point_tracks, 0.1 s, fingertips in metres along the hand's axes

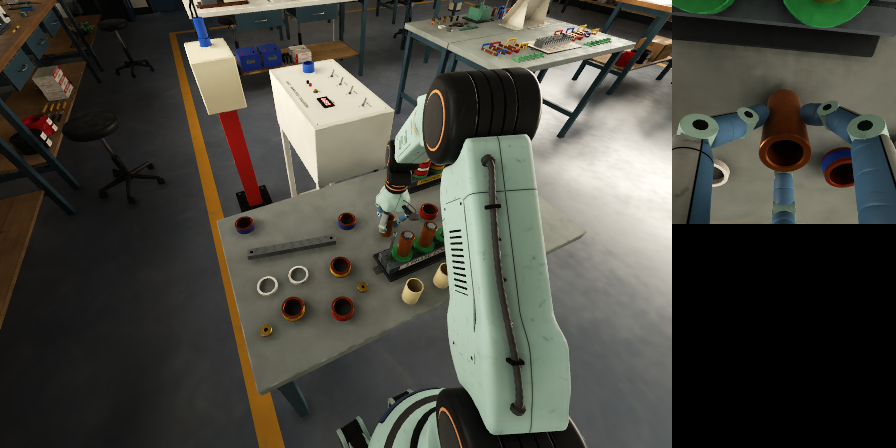R 160 -1 864, -1 66 75, -100 -1 0, 30, tips 0 -23 146, 20 12 146, -20 12 146. Base. Camera 709, 0 -65 -76
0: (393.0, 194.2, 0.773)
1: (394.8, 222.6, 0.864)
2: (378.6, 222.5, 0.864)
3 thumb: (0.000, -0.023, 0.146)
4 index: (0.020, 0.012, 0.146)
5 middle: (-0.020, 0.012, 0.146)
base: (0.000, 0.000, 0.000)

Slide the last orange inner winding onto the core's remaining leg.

0: (396.1, 184.3, 0.745)
1: (395.2, 214.7, 0.835)
2: (383.3, 214.6, 0.835)
3 thumb: (0.000, -0.011, 0.141)
4 index: (0.006, 0.003, 0.139)
5 middle: (-0.007, 0.003, 0.139)
